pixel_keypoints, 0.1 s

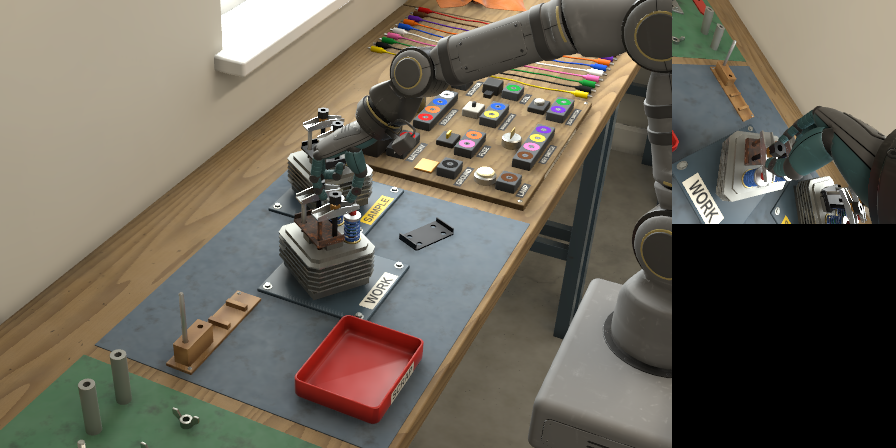R 1 -41 1381, -1 83 55, -98 -10 15, 15, tips 13 20 104, 12 59 106, 5 37 59. Base. Camera 887, 2 -83 -55

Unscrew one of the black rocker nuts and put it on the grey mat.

R500338499510459496488448503t500500500i500500500m500500501 B500500500
